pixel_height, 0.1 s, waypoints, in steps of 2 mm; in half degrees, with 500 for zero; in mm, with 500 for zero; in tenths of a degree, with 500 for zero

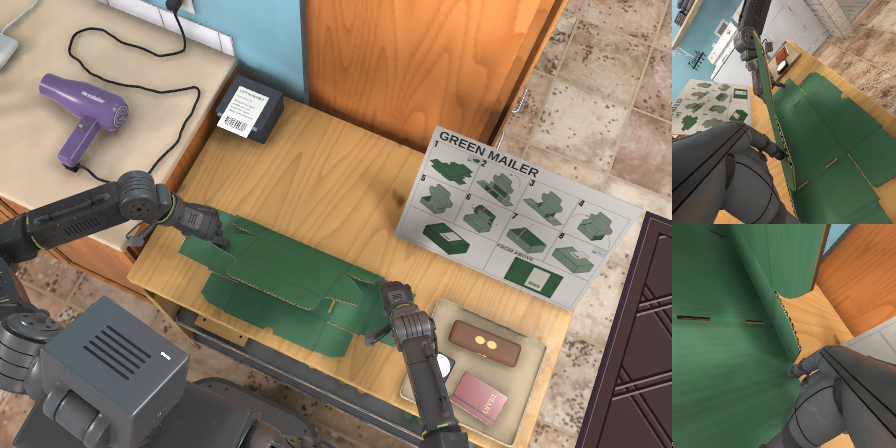R 133 1440 357, 0 100 0, -18 0 98, 61, tips 12 -11 103, 13 90 104, 5 36 62, -8 34 55, -18 33 50. L -238 1312 466, 7 99 13, -96 3 29, 56, tips 12 10 103, 14 -80 106, 5 -37 62, -8 -34 56, -18 -33 50. Base. Camera 2230, 2 94 35, 100 -2 0

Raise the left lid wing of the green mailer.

R385305391500500500496t501503501i501504499m500500500r500500500l500500500 L216207474500500500501t501499500i500501500m500500500r500499500l500500500 B500500500
